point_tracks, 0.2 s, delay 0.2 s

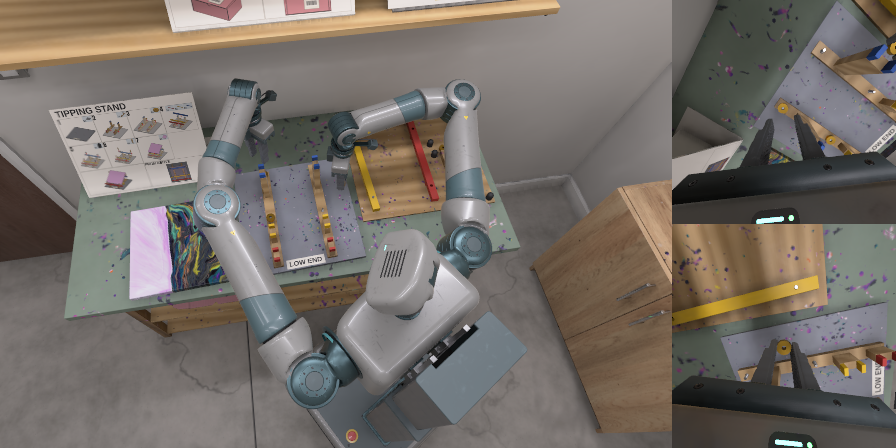R 17 -137 1355, -1 46 89, -15 88 -46, 25. L -243 -217 1321, -2 48 88, 82 51 -26, 38. Base. Camera 1228, 1 -46 -89
0: (341.4, 158.7, 1.249)
1: (341.4, 175.1, 1.365)
2: (339.4, 186.7, 1.345)
10: (251.9, 128.7, 1.216)
11: (265.1, 158.7, 1.314)
12: (250.9, 150.1, 1.329)
base: (0.000, 0.000, 0.000)

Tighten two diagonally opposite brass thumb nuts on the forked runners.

0: (318.5, 178.1, 1.218)
1: (318.7, 196.7, 1.329)
2: (319.7, 202.1, 1.320)
10: (256.2, 143.6, 1.280)
11: (268.7, 170.6, 1.379)
12: (254.9, 162.5, 1.394)
